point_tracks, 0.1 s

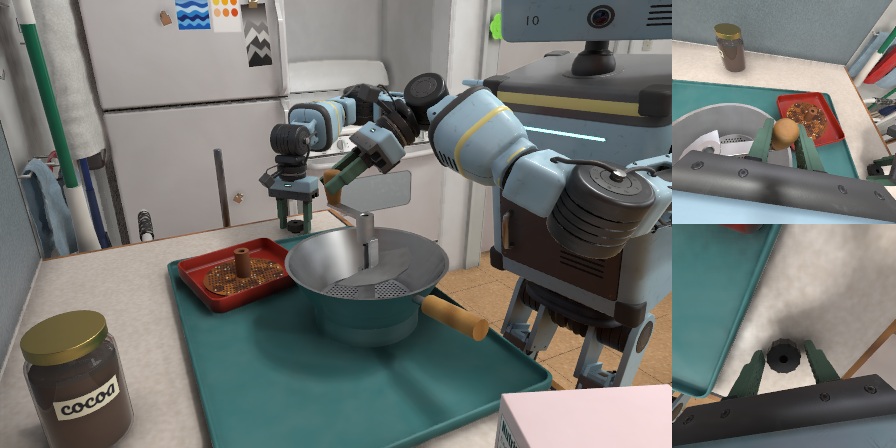R -99 2 1128, 2 93 37, -91 -13 38, 55. L -9 -68 771, -77 63 4, -24 -35 91, 29. Base. Camera 439, -3 -93 -37
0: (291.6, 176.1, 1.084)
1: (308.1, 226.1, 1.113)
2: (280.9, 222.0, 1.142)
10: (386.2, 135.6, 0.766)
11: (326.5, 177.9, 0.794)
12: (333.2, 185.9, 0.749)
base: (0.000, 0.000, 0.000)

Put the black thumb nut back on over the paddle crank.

0: (291.6, 176.1, 1.084)
1: (300.7, 225.0, 1.121)
2: (288.0, 223.1, 1.134)
10: (386.3, 138.5, 0.769)
11: (328.8, 182.9, 0.783)
12: (331.5, 186.2, 0.765)
